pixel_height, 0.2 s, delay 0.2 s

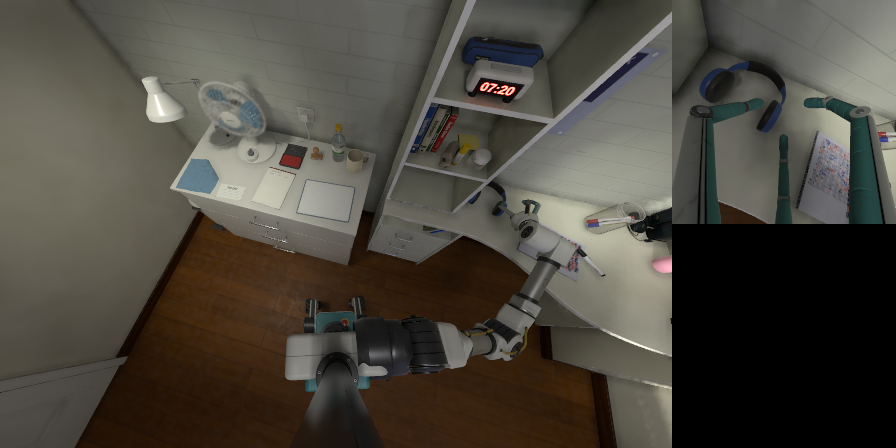R 775 892 442, 37 62 69, 88 0 -47, 69, tips 0 -41 199, 36 21 200, -36 20 199. Base. Camera 1015, -1 93 38, 100 1 0

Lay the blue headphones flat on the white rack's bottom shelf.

R504207066501501500501t500500500i500500500m500500500
